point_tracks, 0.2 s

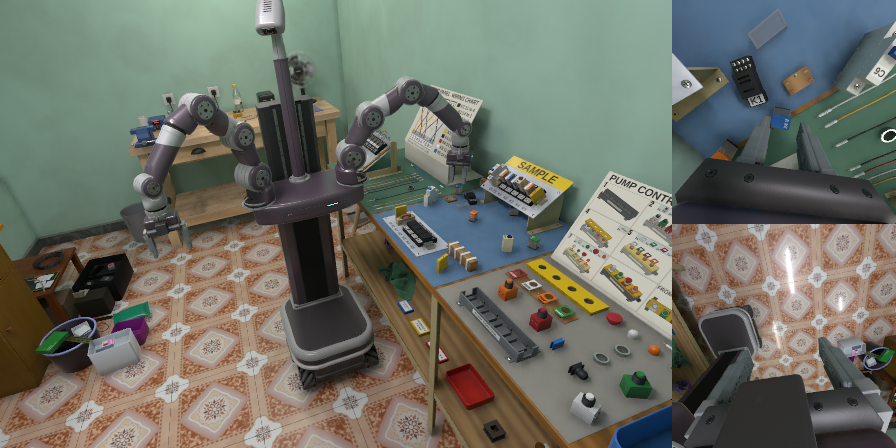R -522 80 1223, 10 86 51, -94 24 -22, 94. L 513 -185 1605, 10 86 50, -89 -14 43, 38. Base. Camera 776, -10 -86 -51
0: (159.3, 215.5, 1.162)
1: (190.2, 243.5, 1.236)
2: (153.2, 252.7, 1.210)
10: (458.8, 151.6, 1.544)
11: (450.1, 178.2, 1.617)
12: (464.3, 179.5, 1.592)
base: (0.000, 0.000, 0.000)

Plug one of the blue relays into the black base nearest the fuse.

0: (159.3, 215.5, 1.162)
1: (190.2, 243.4, 1.236)
2: (153.2, 252.6, 1.211)
10: (458.8, 154.3, 1.550)
11: (450.1, 180.7, 1.623)
12: (464.3, 182.0, 1.598)
